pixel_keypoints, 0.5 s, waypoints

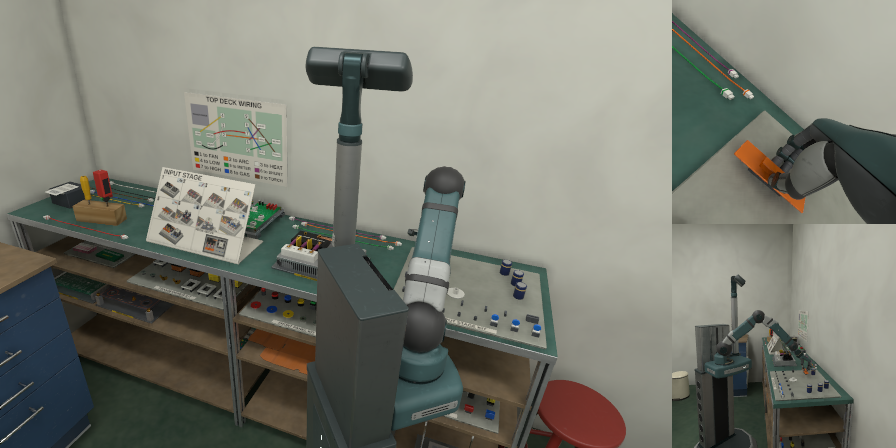R 342 128 1584, -9 88 47, 35 -42 84, 8, tips 15 35 124, 24 58 126, 6 57 125. Base. Camera 867, 4 -89 -45

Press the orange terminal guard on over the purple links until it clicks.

R587498473581543477581540471t501511496i499496498m500495498 B500500500
